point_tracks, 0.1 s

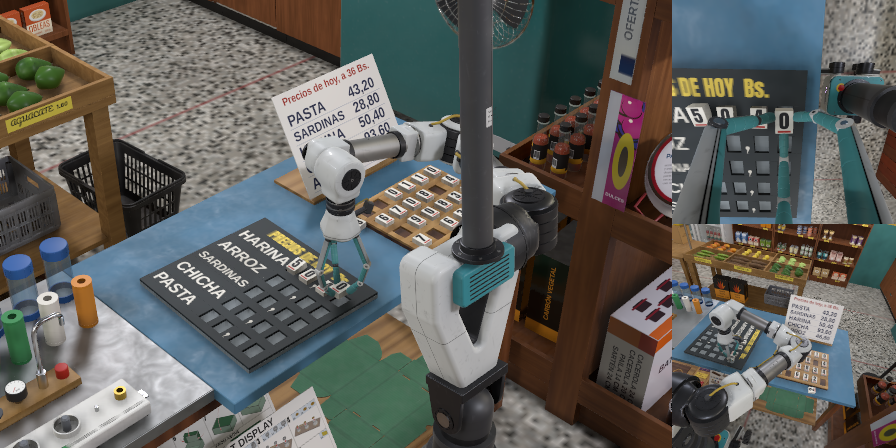R 8 135 2140, -1 82 57, 23 56 -80, 29, tips 0 -21 199, 18 11 200, -18 10 200. Base. Camera 1383, 1 -82 -57
0: (339.1, 240.7, 2.071)
1: (336.0, 279.0, 2.159)
2: (341.4, 292.8, 2.121)
3: (0.000, -0.021, 0.199)
4: (0.018, 0.011, 0.200)
5: (-0.018, 0.010, 0.200)
base: (0.000, 0.000, 0.000)

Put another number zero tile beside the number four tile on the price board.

0: (338.7, 242.7, 2.071)
1: (336.5, 283.4, 2.153)
2: (339.9, 293.0, 2.126)
3: (0.000, -0.013, 0.197)
4: (0.007, 0.002, 0.196)
5: (-0.010, 0.006, 0.198)
